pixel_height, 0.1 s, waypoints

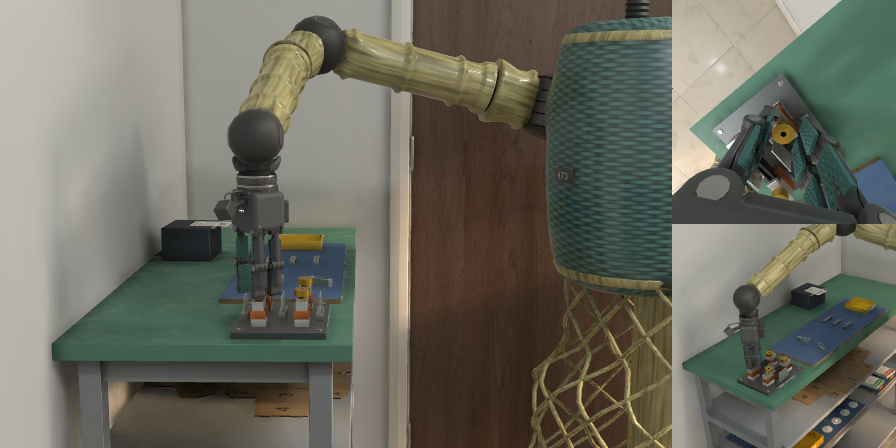R -123 317 1407, 0 100 0, -57 0 82, 33. Camera 394, 0 16 99, 100 0 0

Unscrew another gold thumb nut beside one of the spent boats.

R258271094500573500500
